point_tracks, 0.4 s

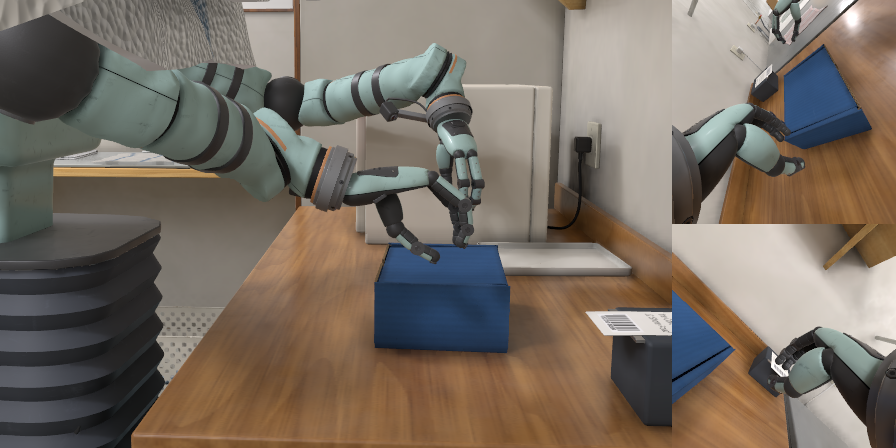R 109 21 859, 56 82 11, 82 -55 -15, 18, tips 13 24 103, 18 53 104, 4 56 105. L 167 -31 1183, 1 99 13, -30 -12 94, 36, tips 13 -15 105, 18 -64 105, 4 -64 105. Base. Camera 298, 0 -99 -17
0: (376.7, 144.8, 0.846)
1: (427.7, 254.4, 0.861)
2: (459.4, 234.0, 0.856)
3: (0.013, 0.024, 0.103)
4: (0.018, 0.053, 0.104)
5: (0.004, 0.056, 0.105)
10: (456.7, 112.5, 1.167)
11: (447.4, 198.3, 1.209)
12: (465.2, 202.2, 1.156)
13: (0.013, -0.015, 0.105)
14: (0.018, -0.064, 0.105)
15: (0.004, -0.064, 0.105)
base: (0.000, 0.000, 0.000)

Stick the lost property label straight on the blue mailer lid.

0: (388.5, 197.5, 0.781)
1: (471.8, 298.6, 0.793)
2: (502.6, 265.2, 0.786)
3: (0.013, 0.022, 0.105)
4: (0.018, 0.056, 0.106)
5: (0.004, 0.056, 0.106)
10: (456.8, 118.3, 1.125)
11: (447.3, 207.1, 1.167)
12: (465.7, 211.5, 1.114)
14: (0.018, -0.063, 0.105)
